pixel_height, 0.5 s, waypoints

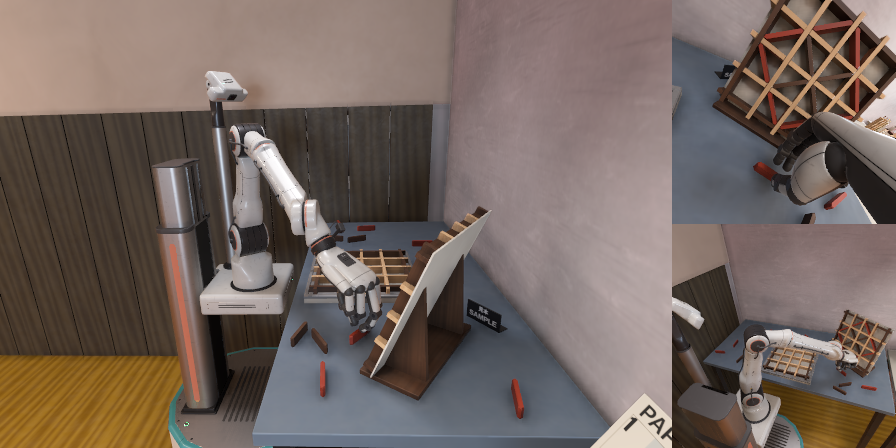R 46 506 826, 5 100 -5, 76 -7 -64, 13, tips 21 49 177, 33 84 178, 9 84 178, -14 57 94, -30 55 85. Base. Camera 554, -1 29 96, 100 3 0

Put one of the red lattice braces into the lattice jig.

R359327027500500500501t500500500l500500500
